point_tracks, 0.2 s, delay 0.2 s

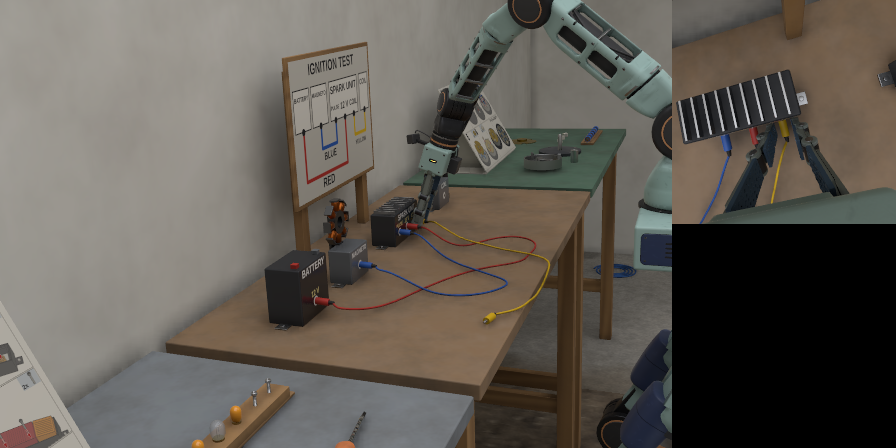R 205 -21 1938, -23 89 39, 41 -27 87, 27. Base. Camera 1414, -7 -96 -27
0: (434.3, 168.5, 1.892)
1: (417.1, 217.0, 1.918)
2: (423.4, 211.9, 1.959)
base: (0.000, 0.000, 0.000)

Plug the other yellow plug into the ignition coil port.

0: (454.3, 152.3, 1.825)
1: (435.6, 202.8, 1.847)
2: (440.1, 197.8, 1.890)
